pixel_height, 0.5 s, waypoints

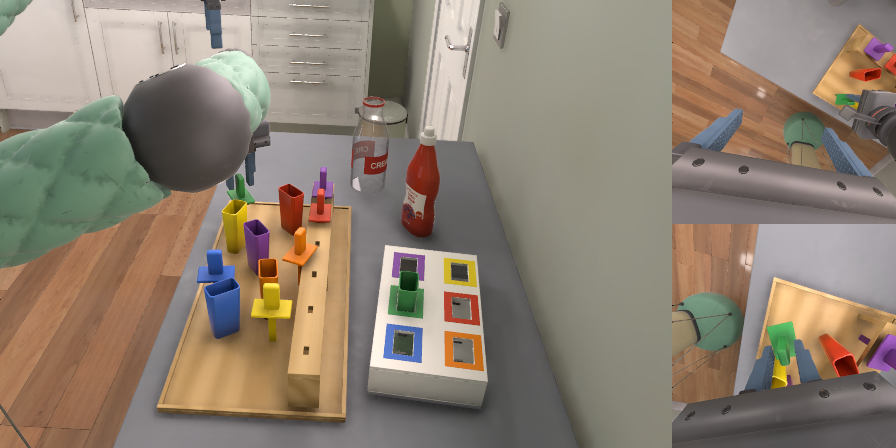R -162 578 998, 0 100 0, 89 0 45, 29. L -229 359 1199, 0 100 0, 25 0 -97, 110. Camera 690, 2 56 83, 100 -4 0

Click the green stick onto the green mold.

R239188093500500500480 L213031332500500500500
